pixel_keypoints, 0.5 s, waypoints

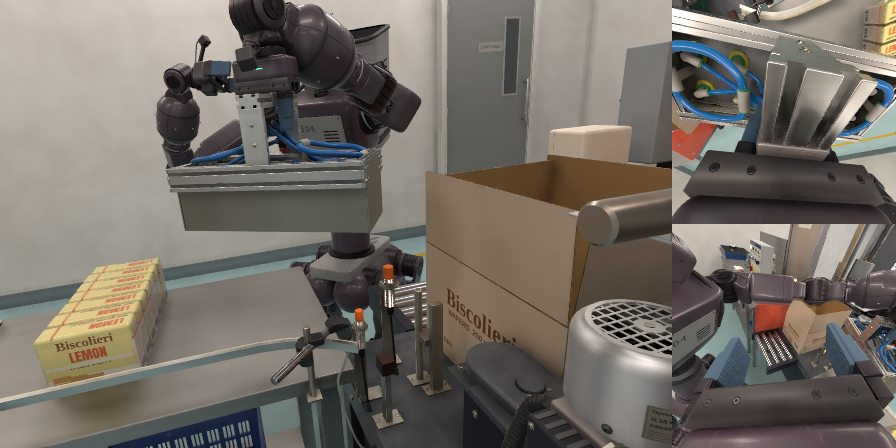R -283 -412 1101, 98 6 -21, -20 -6 -98, 94. L -107 -169 664, 9 95 29, -96 0 28, 40. Camera 433, -8 -95 -29

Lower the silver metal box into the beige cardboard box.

R361281501 L494148451489272462514266443
